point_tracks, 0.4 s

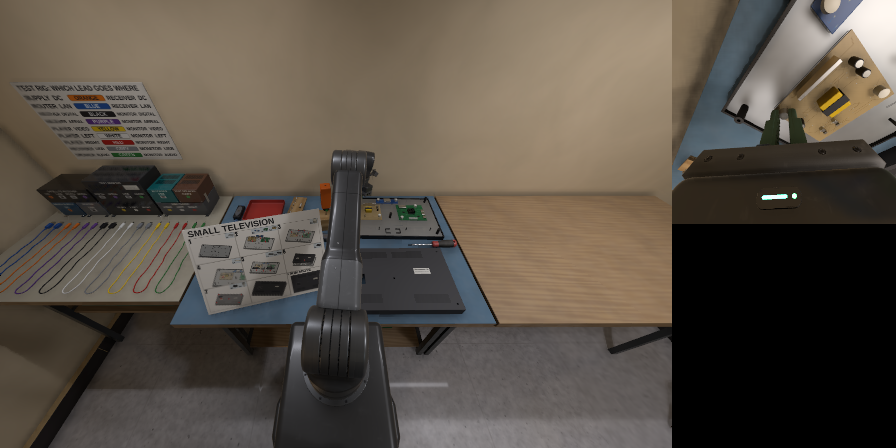R 102 -103 1112, -13 78 61, 69 51 -51, 12. Base. Head 0 45. Camera 757, 0 -71 -71
0: (360.2, 180.7, 1.038)
1: (353.1, 200.8, 1.120)
2: (357.9, 203.8, 1.104)
base: (0.000, 0.000, 0.000)
head: (0.001, 0.785)

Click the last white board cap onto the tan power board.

0: (360.1, 182.3, 1.044)
1: (353.9, 202.8, 1.123)
2: (356.9, 204.7, 1.112)
